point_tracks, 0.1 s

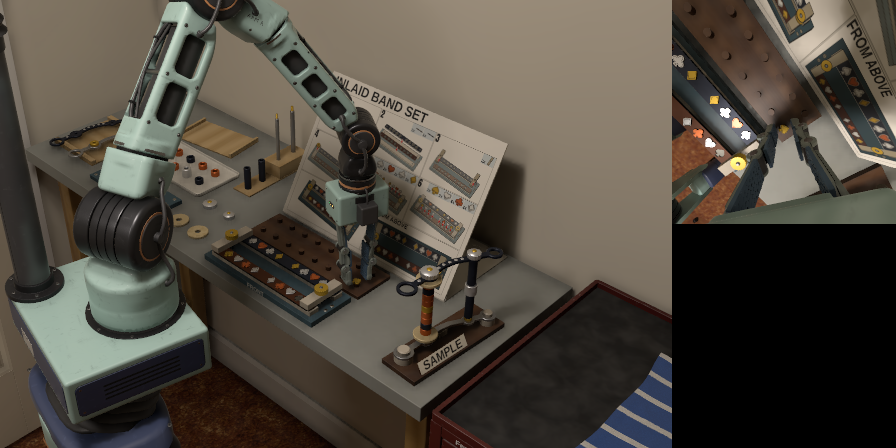R 37 82 1751, 1 83 56, 91 -24 34, 26. Base. Camera 1093, 0 -83 -56
0: (356.0, 213.0, 1.683)
1: (343.9, 271.8, 1.743)
2: (367.0, 265.4, 1.759)
base: (0.000, 0.000, 0.000)

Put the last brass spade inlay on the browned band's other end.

0: (356.4, 215.6, 1.686)
1: (344.3, 274.1, 1.745)
2: (367.4, 267.8, 1.761)
